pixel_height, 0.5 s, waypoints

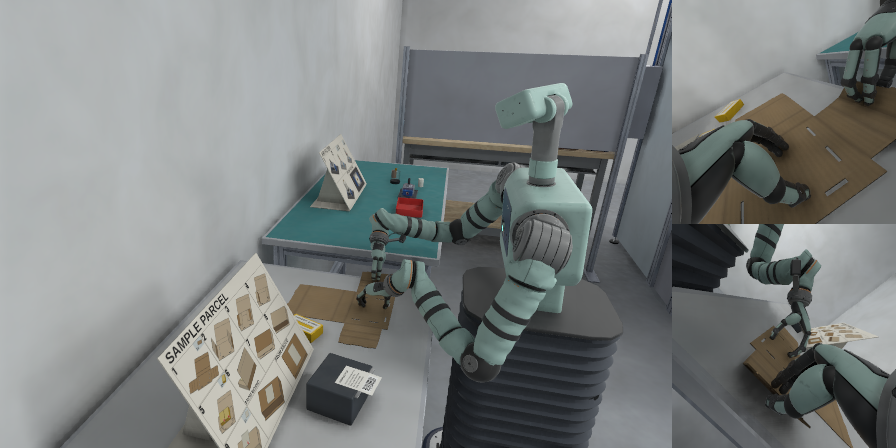R 153 759 1378, -7 96 -28, -22 -28 -93, 10, tips 12 24 105, 18 46 106, 4 48 106. L 134 771 1231, 3 94 35, 97 6 -23, 50, tips 13 -8 104, 17 -71 105, 3 -70 105. Base. Camera 787, 1 38 92, 100 -2 0

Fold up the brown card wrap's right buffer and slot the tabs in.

R376275031505500498490t504529487i498479489m501489494 L373306006500500500505t496503500i500500500m499497501 B500500500
